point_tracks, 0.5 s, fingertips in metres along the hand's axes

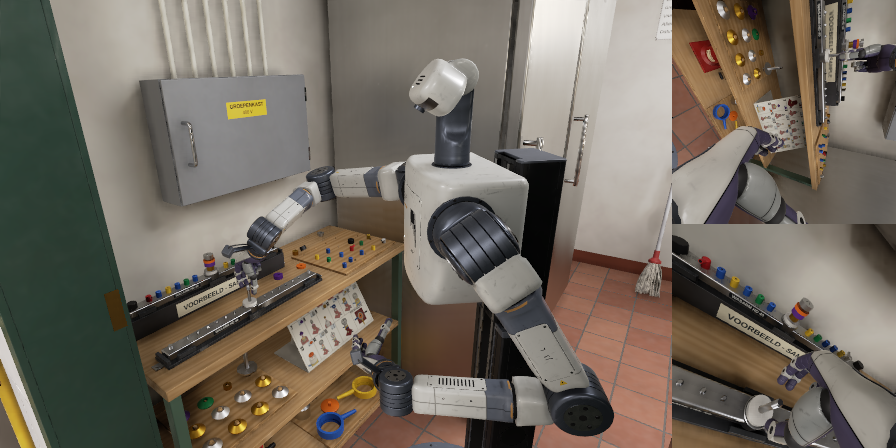R -260 186 1199, 4 94 35, -64 -24 73, 46, tips 16 16 124, 23 77 125, 6 77 125, -10 40 66, -22 38 59. L 92 273 1021, 24 -57 79, 63 -53 -57, 96, tips 15 12 123, 21 -106 124, 4 -106 125, -13 -107 122, -28 -104 102. Base. Camera 662, -4 -94 -34
0: (243.0, 248.5, 1.157)
1: (253.2, 289.3, 1.175)
2: (242.5, 281.5, 1.223)
3 thumb: (0.016, 0.016, 0.124)
4 index: (0.023, 0.077, 0.125)
5 middle: (0.006, 0.077, 0.125)
6 ring: (-0.010, 0.040, 0.066)
7 little: (-0.022, 0.038, 0.059)
10: (362.4, 371.2, 0.927)
11: (387.2, 321.8, 0.988)
12: (356.2, 338.9, 1.055)
13 thumb: (0.015, 0.012, 0.123)
14 index: (0.021, -0.106, 0.124)
15 middle: (0.004, -0.106, 0.125)
16 ring: (-0.013, -0.107, 0.122)
17 little: (-0.028, -0.104, 0.102)
base: (0.000, 0.000, 0.000)

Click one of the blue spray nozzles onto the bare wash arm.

0: (251.1, 226.9, 1.239)
1: (261.7, 264.3, 1.266)
2: (246.7, 259.2, 1.300)
3 thumb: (0.015, 0.017, 0.124)
5 middle: (0.006, 0.078, 0.125)
7 little: (-0.021, 0.039, 0.059)
10: (362.4, 371.1, 0.927)
11: (387.2, 321.7, 0.988)
12: (356.2, 338.8, 1.055)
